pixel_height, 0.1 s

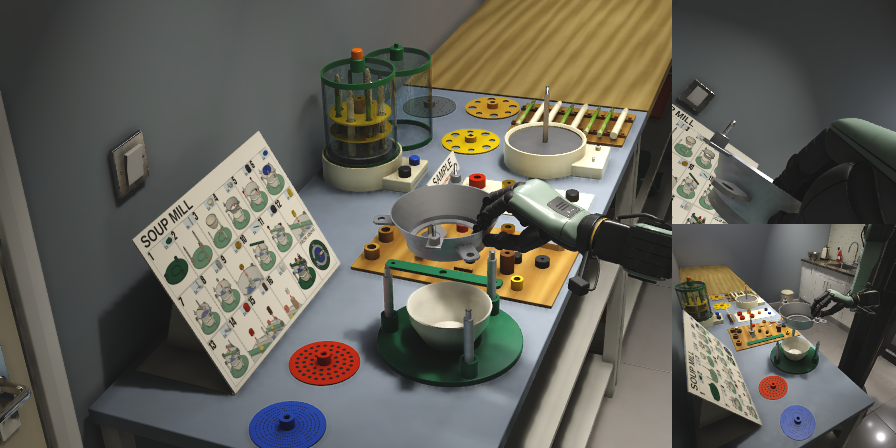R 187 819 1393, -57 64 51, -46 -77 45, 0, tips 20 51 147, 32 65 150, 8 67 150, -14 51 67. Base. Camera 1059, -3 49 87, 100 6 0

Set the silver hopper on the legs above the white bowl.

R488248216500500501500t509536481i493474487m498478487r500500500 B500500500
